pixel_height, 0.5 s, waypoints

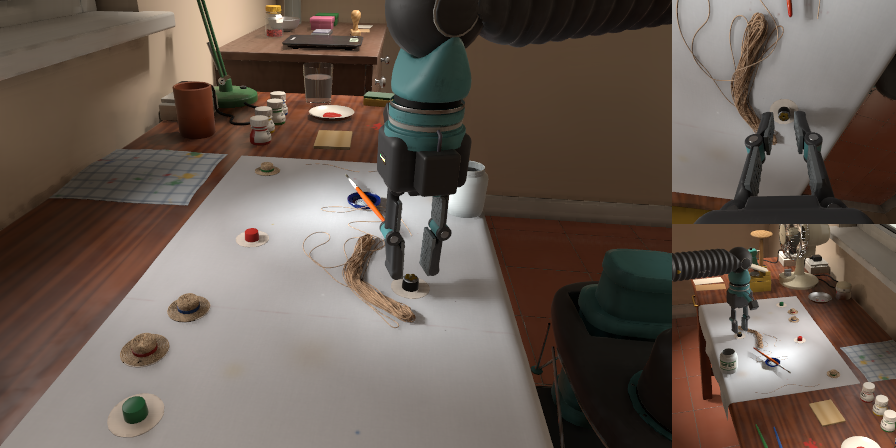R 79 267 420, 1 100 0, 98 -1 19, 24. Camera 302, 0 48 88, 100 -1 0

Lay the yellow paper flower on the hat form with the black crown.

R419184116500500500558
